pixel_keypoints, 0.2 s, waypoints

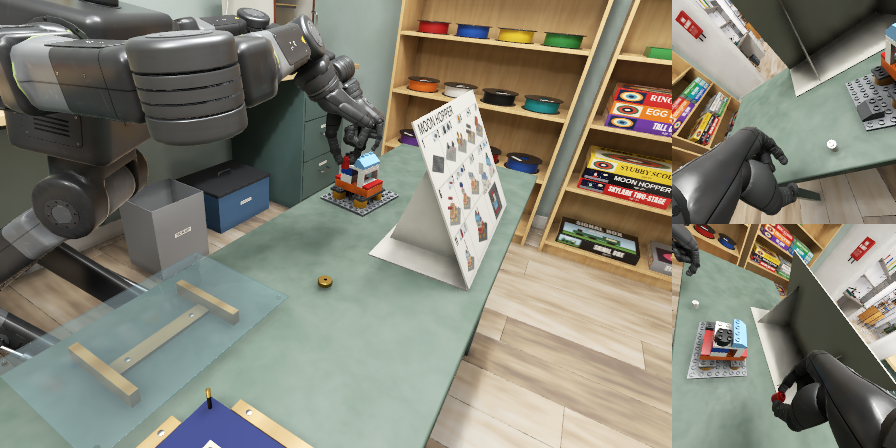R 19 -128 756, -8 87 48, 96 -6 26, 3, tips 15 34 124, 16 60 125, 7 45 63, -10 43 56, -22 41 51. L 91 -234 1159, -8 87 48, -97 -18 17, 17, tips 15 -25 124, 15 -69 125, 6 -44 74, -10 -40 66, -21 -39 60. Base. Camera 1173, 8 -87 -49

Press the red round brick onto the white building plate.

R522296586511385582520384578t501511497i501490497m500499501r500499500l501499501 L534320500522380501536383500t500500500i500500500m500500500r500500499l500500499 B500500500
